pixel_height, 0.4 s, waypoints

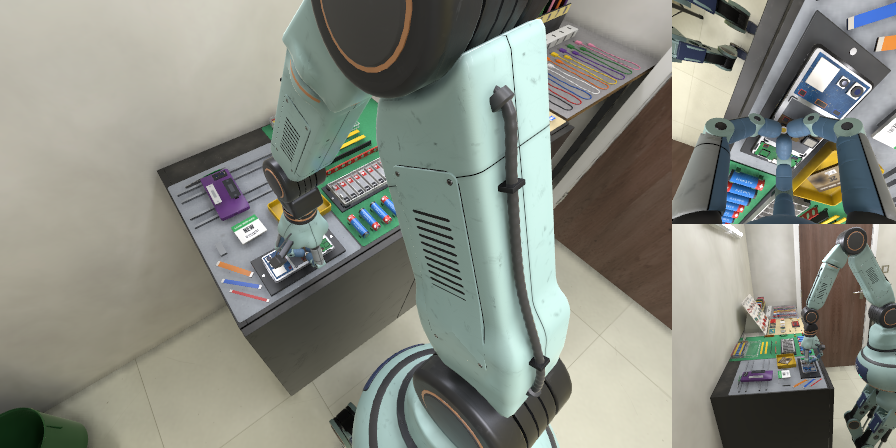R -62 617 351, 0 100 0, -57 0 82, 8, tips 0 -12 133, 11 6 133, -10 6 133. Camera 643, 0 82 57, 100 0 0

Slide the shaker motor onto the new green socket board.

R306253027500499500492t500503499i495497497m505497497
